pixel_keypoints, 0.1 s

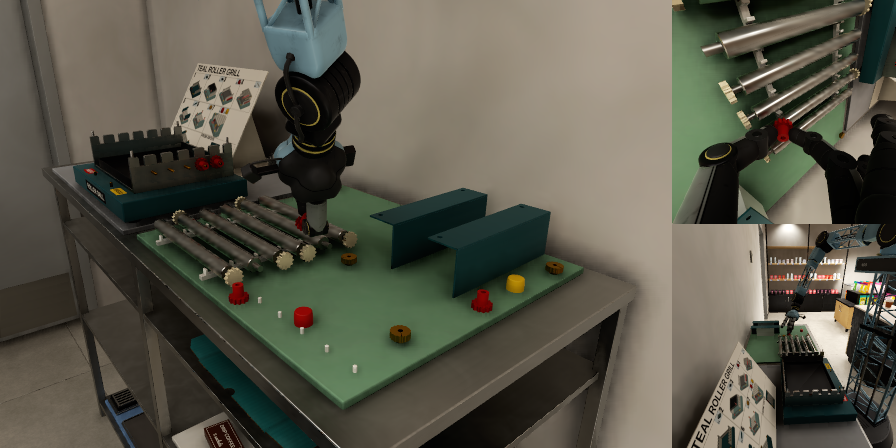R -49 -16 871, -10 55 83, -27 -82 51, 12, tips 0 -20 176, 30 115 165, 0 15 178, -30 115 165. Base. Camera 384, 0 -93 -36

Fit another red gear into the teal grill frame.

R451420545441476554442460544t500504499i500495503m500494498r500501499
